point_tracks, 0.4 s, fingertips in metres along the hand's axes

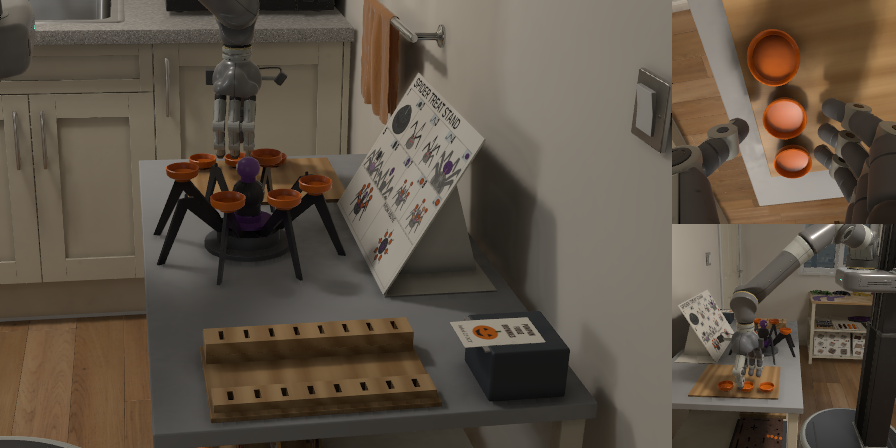R -207 -175 2358, -2 93 37, -3 37 -93, 78, tips 0 -52 176, 30 49 178, 0 49 178, -30 49 178. Base. Camera 781, 3 -93 -37
0: (236.4, 84.3, 2.314)
1: (239.4, 133.1, 2.403)
2: (234.1, 146.9, 2.313)
3 thumb: (0.000, -0.052, 0.176)
4 index: (0.030, 0.049, 0.178)
5 middle: (0.000, 0.049, 0.178)
6 ring: (-0.030, 0.049, 0.178)
base: (0.000, 0.000, 0.000)

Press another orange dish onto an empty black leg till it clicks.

0: (237.5, 88.1, 2.315)
1: (239.9, 137.2, 2.400)
2: (235.2, 150.0, 2.319)
3 thumb: (0.000, -0.047, 0.176)
4 index: (0.030, 0.044, 0.178)
5 middle: (0.000, 0.044, 0.178)
6 ring: (-0.030, 0.044, 0.178)
